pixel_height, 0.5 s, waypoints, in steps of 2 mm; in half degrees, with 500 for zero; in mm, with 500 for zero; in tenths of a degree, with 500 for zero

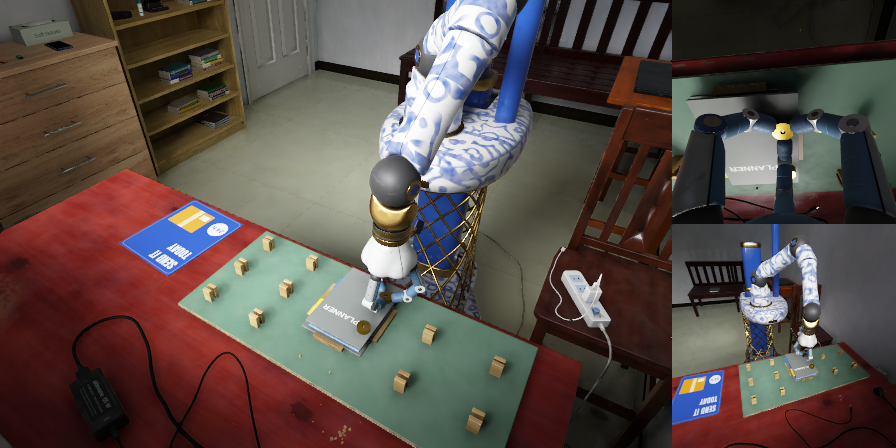R 80 586 531, 0 100 0, 38 0 -93, 18, tips 0 -18 132, 14 8 132, -14 9 132. Base. Camera 1377, -1 61 79, 100 2 0

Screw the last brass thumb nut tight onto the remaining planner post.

R384299396500628500485t500507496i489494492m510493493
